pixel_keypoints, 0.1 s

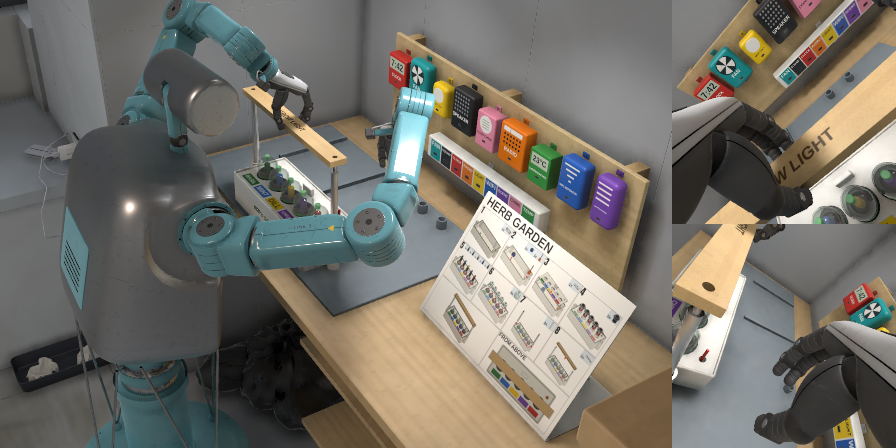R 115 -119 1792, -2 83 56, -15 -56 82, 44, tips 15 18 125, 24 76 126, 6 76 126. L -101 -234 1920, -3 82 58, -85 28 -44, 37, tips 15 -20 124, 24 -71 125, 6 -72 125. Base. Camera 1193, 1 -82 -57

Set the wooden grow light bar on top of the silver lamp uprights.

R556341500555428498549404501t500500500i500500500m500500500 L455282504447357506463351502t502479495i499510497m500510497
